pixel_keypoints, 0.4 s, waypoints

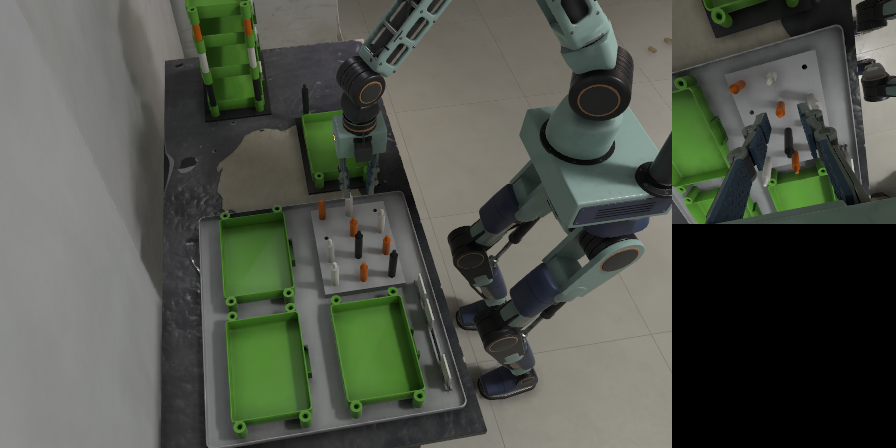R 46 -80 1270, 1 60 80, 99 -14 9, 38. Base. Camera 1128, -1 -60 -80

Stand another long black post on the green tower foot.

R523442472509501474536495474
